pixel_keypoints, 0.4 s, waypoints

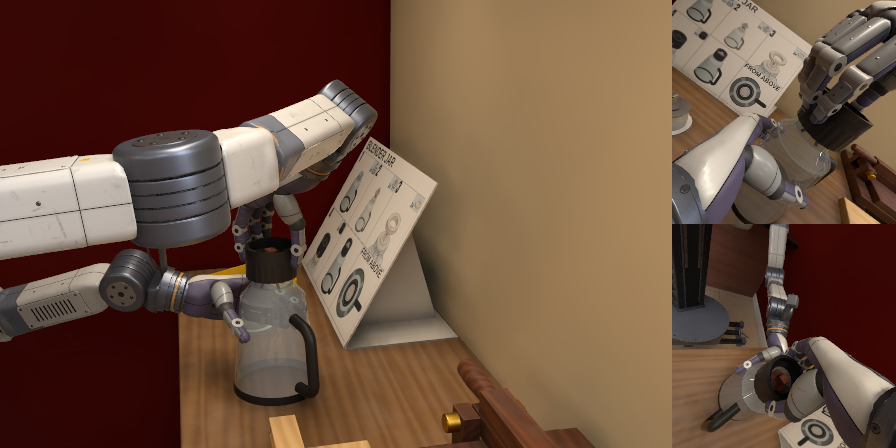R -89 43 1057, 2 96 29, -89 -11 45, 63, tips 16 9 124, 21 88 125, 4 87 125, -13 80 122, -27 82 109. L -90 140 1090, 73 49 -48, -64 23 -73, 96, tips 15 12 123, 21 -100 126, 4 -100 126, -13 -101 122, -28 -105 101. Base. Camera 541, -2 -96 -29

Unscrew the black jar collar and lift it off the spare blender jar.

R430417501458543515411542486t500532495i499481499m500489498r500501500l500500500 L382580501410663505460628496t499462503i500521504m500515500r500509501l500500500 B500500500
